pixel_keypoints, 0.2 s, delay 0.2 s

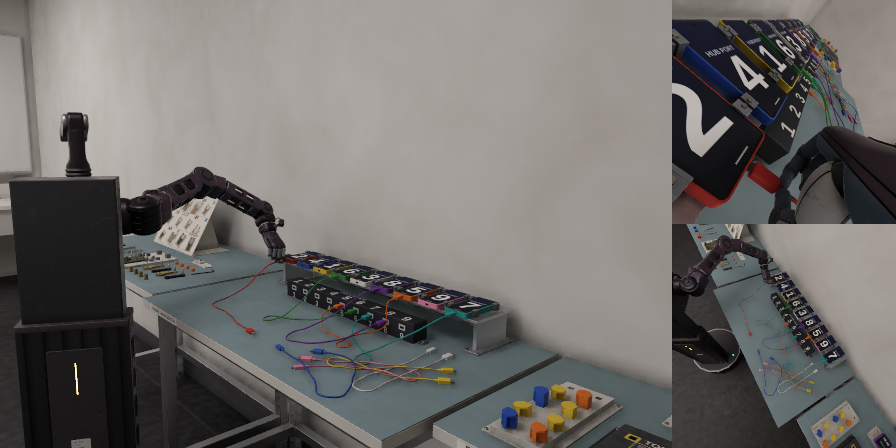R -207 141 2000, -3 99 15, 58 14 -80, 0, tips 13 31 90, 16 44 92, 6 38 53, -9 35 47, -18 35 42. Base. Camera 569, 1 -99 -17

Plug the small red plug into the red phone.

R445507505442556507446558503t504515491i503486490m500500500r500500500l500500500 B500500500
